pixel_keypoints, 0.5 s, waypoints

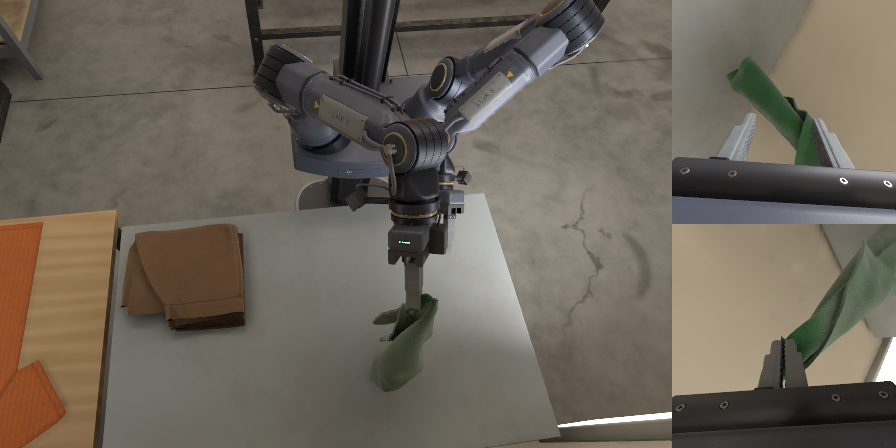R 115 109 660, 5 95 30, 37 -30 88, 3. L 212 46 963, -2 99 14, 53 13 -84, 59. Base. Camera 1998, 4 -44 -89

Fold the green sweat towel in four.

R581468485579590493584583484 L595433494609520492576515481 B500501500
